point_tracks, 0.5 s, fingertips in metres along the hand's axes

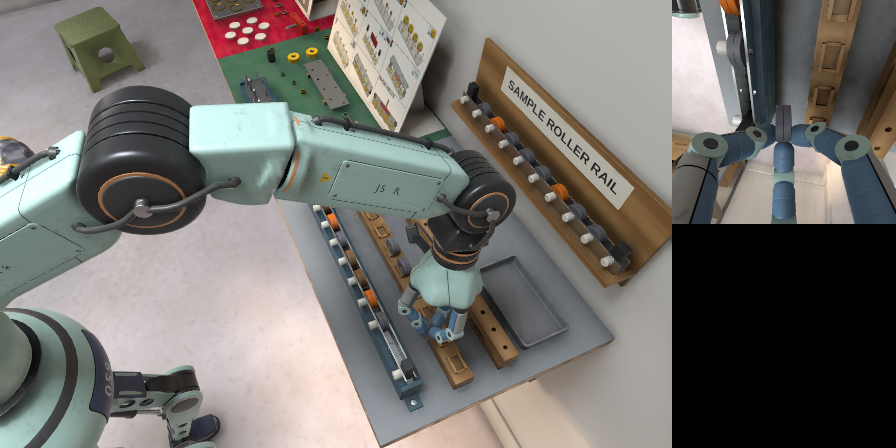R 144 155 697, -5 77 64, 99 10 -4, 7, tips 0 -14 146, 11 7 146, -6 4 144. Base. Camera 778, -5 -58 -81
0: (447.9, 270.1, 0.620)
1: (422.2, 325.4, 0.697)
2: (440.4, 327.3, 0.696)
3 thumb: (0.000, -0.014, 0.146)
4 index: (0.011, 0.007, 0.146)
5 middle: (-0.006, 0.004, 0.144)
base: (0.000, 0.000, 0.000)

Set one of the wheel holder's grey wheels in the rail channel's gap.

0: (420.6, 264.0, 0.643)
1: (397.0, 331.8, 0.695)
2: (410.1, 333.3, 0.696)
3 thumb: (0.000, -0.005, 0.142)
4 index: (0.003, -0.003, 0.141)
5 middle: (-0.002, 0.001, 0.141)
